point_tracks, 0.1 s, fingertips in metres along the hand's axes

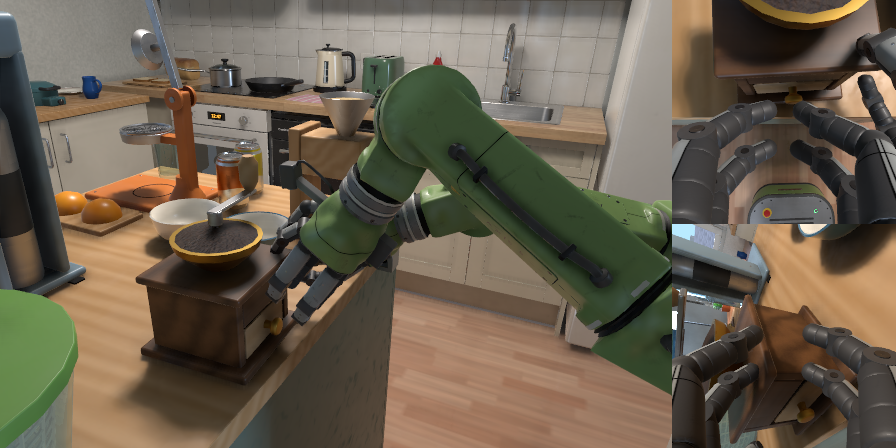R -57 38 661, -91 28 31, 41 68 60, 30, tips 18 -23 146, 18 23 146, -18 23 146, -18 -29 147. L -42 82 557, -46 68 57, 45 -38 81, 12, tips 18 14 146, 18 -14 145, -18 -13 146, -18 13 146. Camera 393, 2 -92 -39
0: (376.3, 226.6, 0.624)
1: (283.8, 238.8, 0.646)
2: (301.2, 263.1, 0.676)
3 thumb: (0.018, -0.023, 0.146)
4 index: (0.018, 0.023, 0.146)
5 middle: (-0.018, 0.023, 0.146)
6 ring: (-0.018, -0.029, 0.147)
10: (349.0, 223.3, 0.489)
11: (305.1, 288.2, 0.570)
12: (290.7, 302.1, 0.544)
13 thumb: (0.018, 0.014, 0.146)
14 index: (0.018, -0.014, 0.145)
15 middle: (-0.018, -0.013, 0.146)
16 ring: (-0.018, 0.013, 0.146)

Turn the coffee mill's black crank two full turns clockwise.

0: (376.6, 237.0, 0.630)
1: (286.1, 252.3, 0.654)
2: (304.7, 274.8, 0.685)
4 index: (0.018, 0.023, 0.147)
5 middle: (-0.018, 0.023, 0.147)
6 ring: (-0.018, 0.013, 0.129)
10: (330.5, 172.0, 0.477)
11: (289.8, 248.6, 0.555)
12: (277.6, 256.8, 0.537)
13 thumb: (0.018, 0.008, 0.145)
14 index: (0.018, -0.007, 0.143)
15 middle: (-0.018, -0.005, 0.144)
16 ring: (-0.018, 0.005, 0.144)
